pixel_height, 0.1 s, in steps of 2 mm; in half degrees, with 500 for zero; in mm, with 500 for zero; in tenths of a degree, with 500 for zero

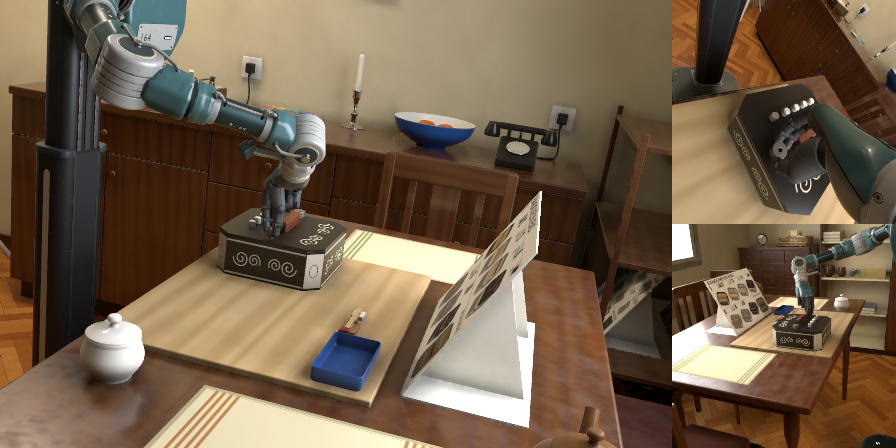R -66 442 1432, 1 100 0, -31 0 95, 17, tips 14 29 124, 24 61 126, 6 60 125, -10 43 56, -22 42 51. Base. Camera 1321, 4 28 96, 99 -13 0

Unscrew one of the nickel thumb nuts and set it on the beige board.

R272226439499440501485t502518495i498489496m500493497r500500500l500500500 B500500500
